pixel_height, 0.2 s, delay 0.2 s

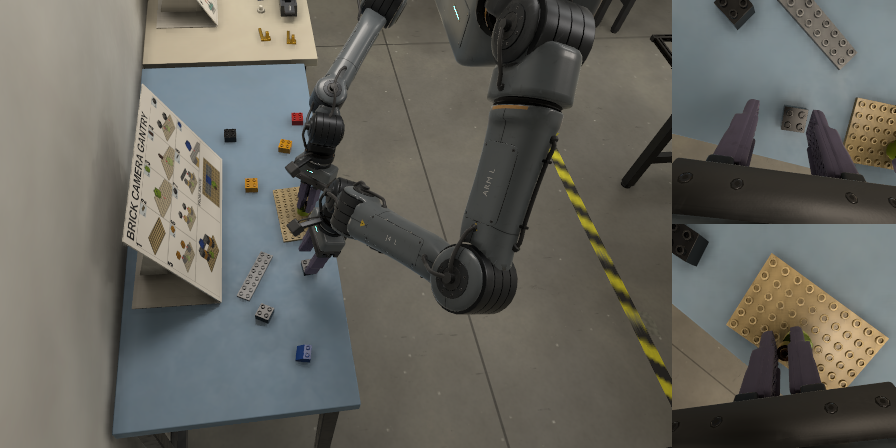R 8 1077 815, -17 94 -29, -85 1 52, 15. L 18 1044 643, -32 94 -8, -26 0 97, 48. Base. Camera 1127, 6 82 58, 100 -7 0

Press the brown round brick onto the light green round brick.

R305205042500500500492 L308257083 B500500500
